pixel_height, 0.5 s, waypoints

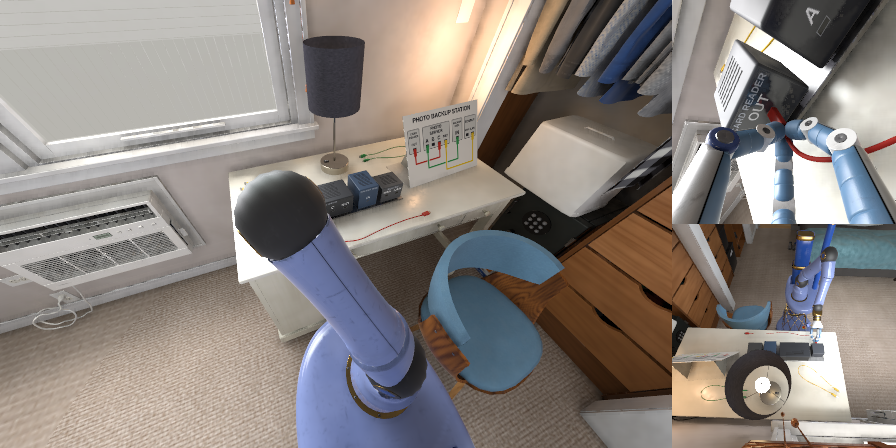R -174 605 499, -31 53 79, 21 85 -49, 1, tips 0 -7 144, 8 5 145, -7 4 144. Base. Camera 655, 0 75 66, 100 0 0

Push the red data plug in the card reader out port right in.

R285228050500500500522t500520486i470483474m528484476 B500500500
